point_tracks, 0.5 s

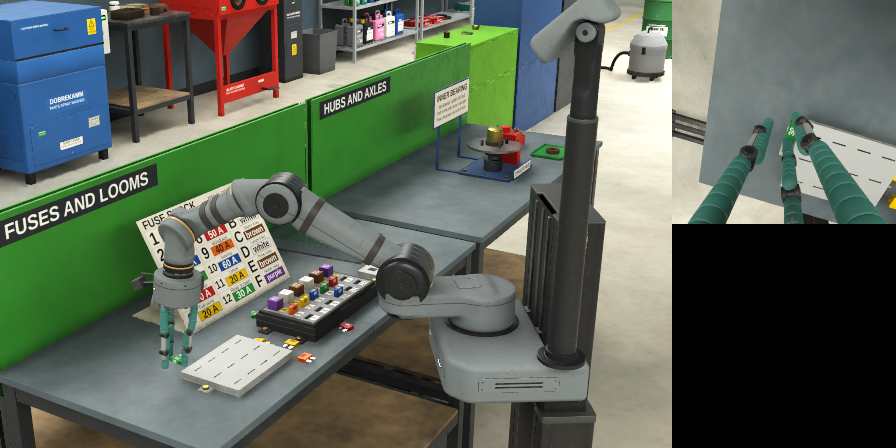R -354 291 2056, -11 94 31, -47 -32 82, 34. Base. Camera 1875, 0 -94 -35
0: (175.1, 306.5, 2.019)
1: (176.1, 362.7, 2.034)
2: (168.0, 351.8, 2.078)
base: (0.000, 0.000, 0.000)

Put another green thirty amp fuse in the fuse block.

0: (224.5, 281.3, 2.074)
1: (200.8, 330.7, 2.077)
2: (198.7, 327.2, 2.095)
